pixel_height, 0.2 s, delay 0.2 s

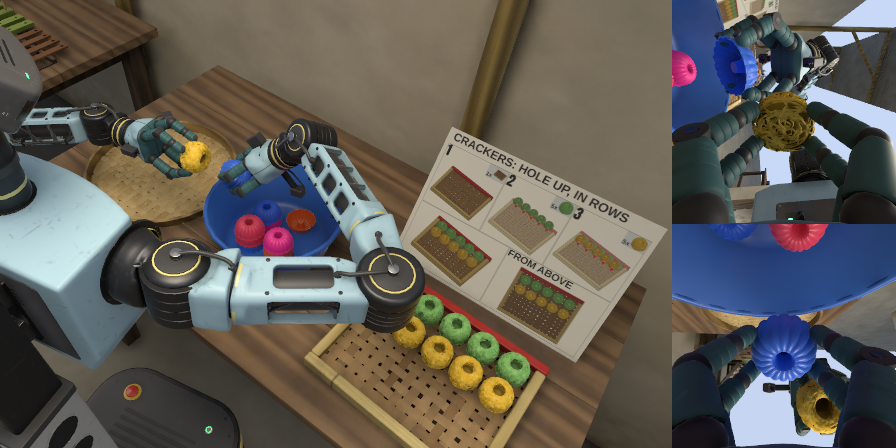R -147 724 755, -64 69 32, -45 0 -89, 43, tips 19 -30 131, 19 29 131, -19 30 131, -19 -29 131. L -237 677 752, 89 -9 -45, -8 -100 4, 38, tips 18 26 130, 19 -28 130, -19 -28 131, -19 27 131. Base. Camera 908, 5 75 66, 100 -6 0

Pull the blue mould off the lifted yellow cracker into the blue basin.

R250178156481500462485t500508499i500487497m500487497r500513497 L187153231500500500484t500494499i501512498m501513497r501489498 B500500500
